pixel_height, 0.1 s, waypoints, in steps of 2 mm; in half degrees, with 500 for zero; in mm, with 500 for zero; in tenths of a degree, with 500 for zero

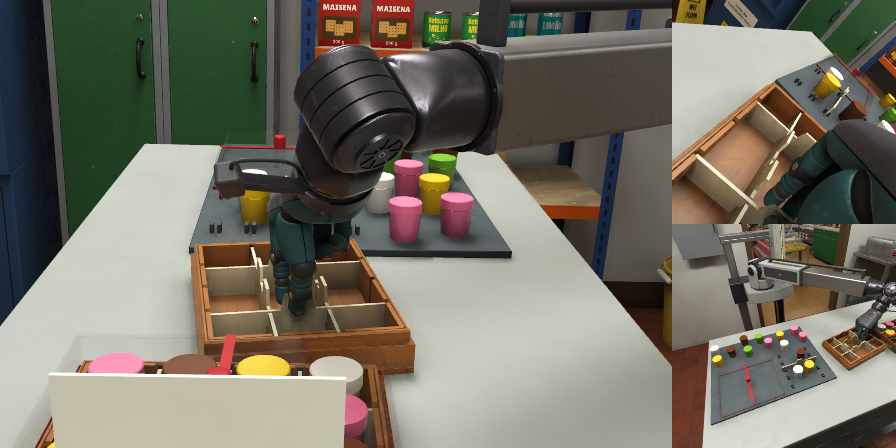R -27 310 690, -1 100 5, -25 -5 97, 2, tips 15 39 122, 23 56 122, 6 55 123, -8 28 65, -17 31 57. Base. Camera 1240, 1 33 94, 100 -3 0

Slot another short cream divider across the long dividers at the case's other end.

R294295465500500500505t500497500i500504501m500503500r499500500l501500501 B500500500
